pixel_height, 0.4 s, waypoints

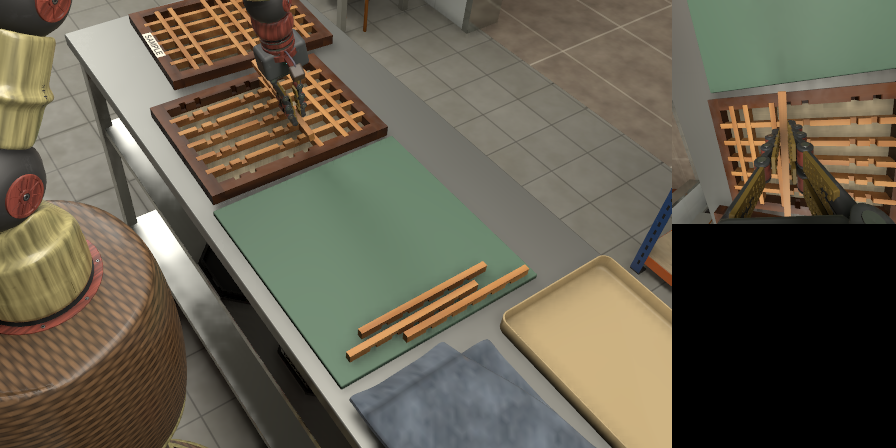R -55 949 1172, 16 98 11, -86 19 -47, 11. Base. Camera 1056, 2 74 67, 100 -3 0

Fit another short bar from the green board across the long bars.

R289115073501494500489 B500500500
